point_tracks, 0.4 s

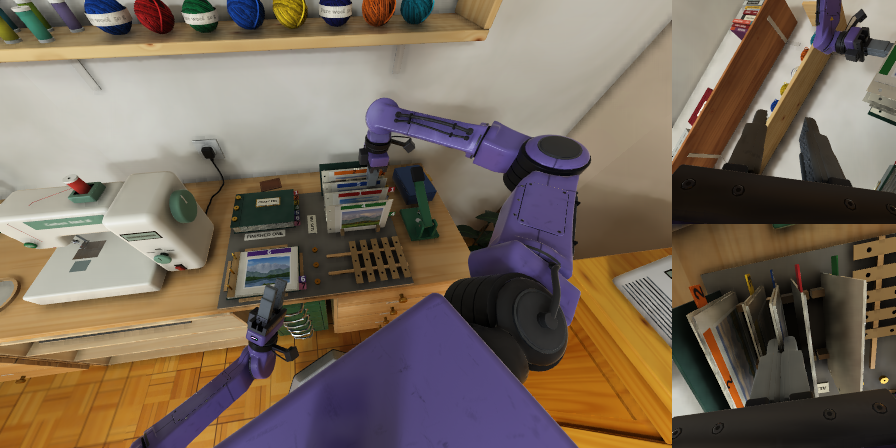R 112 -138 715, 0 59 81, 13 80 -59, 4. L -143 152 533, 27 -94 -19, 27 -11 96, 36. Base. Head -31 54. Camera 1423, 0 -59 -81
0: (375.7, 147.4, 0.618)
1: (369.4, 177.4, 0.722)
2: (371.0, 182.5, 0.708)
10: (264.4, 329.9, 0.556)
11: (280.8, 282.5, 0.560)
12: (268.5, 291.5, 0.506)
base: (0.000, 0.000, 0.000)
head: (-0.546, 0.939)

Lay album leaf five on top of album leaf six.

0: (373.8, 109.8, 0.531)
1: (367.0, 150.5, 0.634)
2: (368.6, 154.8, 0.622)
10: (264.3, 330.2, 0.555)
11: (280.7, 282.7, 0.559)
12: (268.3, 291.8, 0.506)
base: (0.000, 0.000, 0.001)
